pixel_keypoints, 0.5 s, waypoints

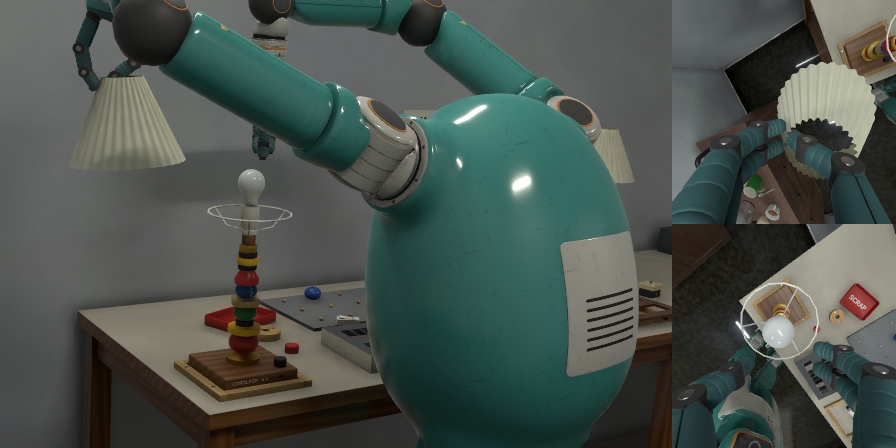R -120 -127 1634, -7 98 20, -6 -20 98, 59, tips 0 -39 145, 12 37 146, -12 37 146. L -341 -207 1432, -28 95 16, 96 26 14, 0, tips 0 9 145, 12 -6 147, -12 -6 146. Base. Camera 601, 7 -98 -19

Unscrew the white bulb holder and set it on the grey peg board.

R423275492418389491418379494t500500500i500500500m500500500 L285164500272288500258283500t500492496i500507497m500507497 B500500500
